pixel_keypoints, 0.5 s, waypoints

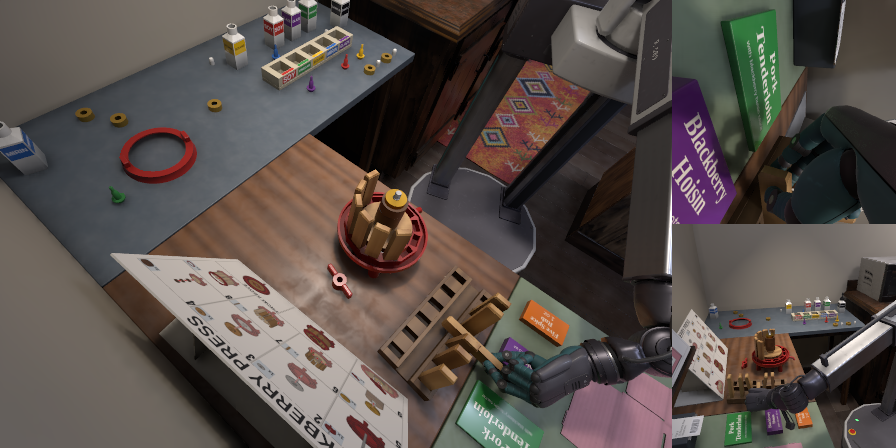R 284 250 582, -66 -10 74, -62 63 -47, 8, tips 16 37 121, 23 61 122, 6 58 123, -8 30 72, -16 31 63. Base. Camera 641, 10 -52 -85

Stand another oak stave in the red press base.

R748753459665696464661711469t501519491i499491497m499488494r500500499l501499501 B500500500
